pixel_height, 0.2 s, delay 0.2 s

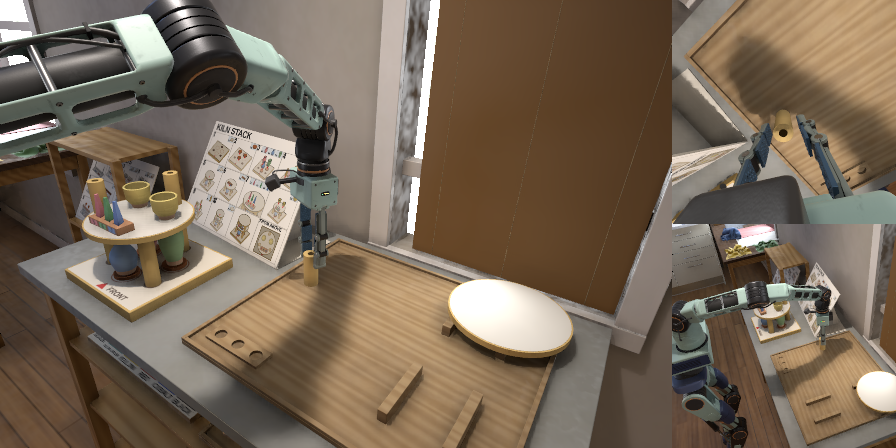R -41 452 792, -1 100 -1, 53 0 -85, 46. Base. Camera 539, 1 44 90, 100 -2 0

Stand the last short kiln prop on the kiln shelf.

R312257074500500500500 B500500500
